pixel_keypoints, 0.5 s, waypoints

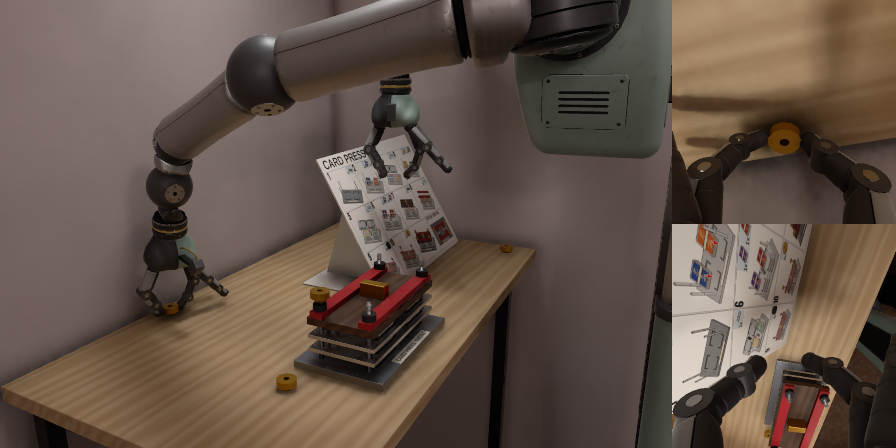R 116 -105 1153, 2 96 27, 97 5 -25, 31, tips 0 -25 145, 23 96 135, 0 23 147, -23 102 129. L -305 148 1086, -11 91 40, -75 19 -63, 24, tips 0 22 145, 23 -99 132, 0 -20 147, -23 -100 132. Base. Camera 1250, -2 -96 -27

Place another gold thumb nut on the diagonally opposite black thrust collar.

R558326500544418500573419499t500500500i500504496m500500500r500499500 L359468472350563475365557468t500492498i500510508m500511497r500513509 B500500500
